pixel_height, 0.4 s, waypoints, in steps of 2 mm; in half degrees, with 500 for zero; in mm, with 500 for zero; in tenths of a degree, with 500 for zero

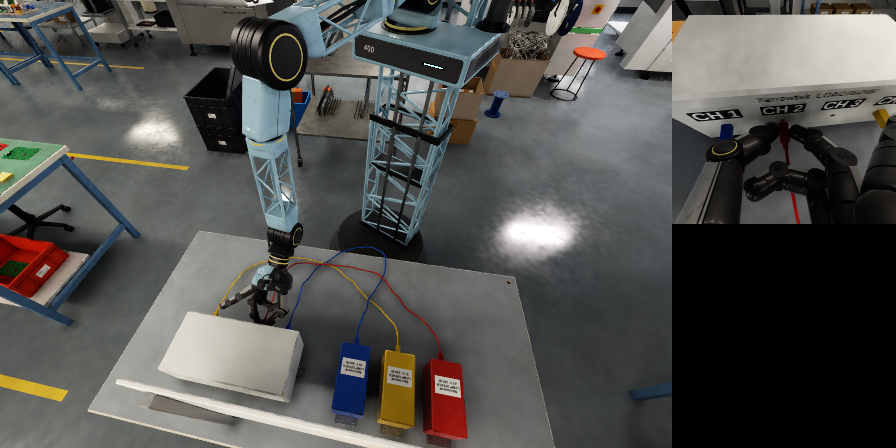R -235 848 309, -26 65 -71, -94 -1 34, 11, tips 0 -18 178, 30 127 155, 0 17 178, -30 -25 119. Base. Camera 1712, -1 78 63, 100 2 0

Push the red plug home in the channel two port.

R263319432500500500526t500483499i500501499m500513500r500500500 B500500500
